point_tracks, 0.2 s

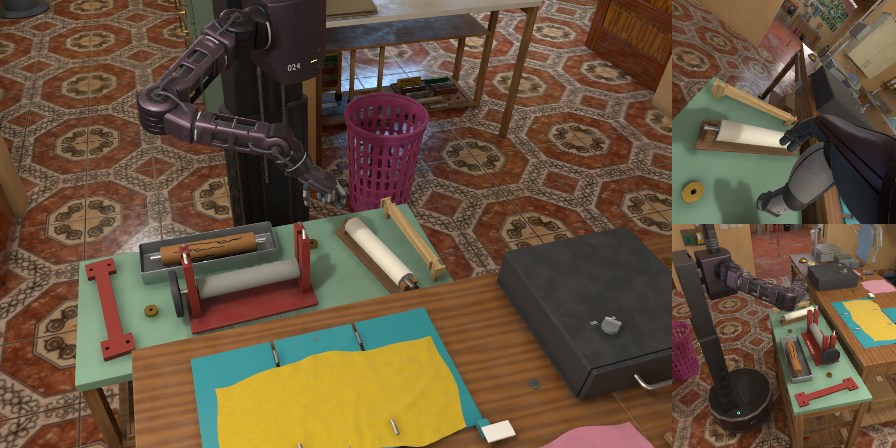R -31 -51 1391, -2 75 66, 100 4 -2, 60, tips 13 3 104, 20 76 105, 5 76 105, -8 34 56, -18 33 50. Base. Camera 1080, 2 -75 -66
0: (322.1, 160.2, 1.312)
1: (305.0, 200.9, 1.392)
2: (338.8, 202.3, 1.390)
3: (0.013, 0.003, 0.104)
4: (0.020, 0.076, 0.105)
5: (0.005, 0.076, 0.105)
6: (-0.008, 0.034, 0.056)
7: (-0.018, 0.033, 0.050)
base: (0.000, 0.000, 0.000)

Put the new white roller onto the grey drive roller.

0: (340.9, 169.6, 1.327)
1: (323.0, 211.1, 1.403)
2: (356.3, 208.7, 1.411)
6: (-0.008, 0.034, 0.057)
7: (-0.018, 0.033, 0.049)
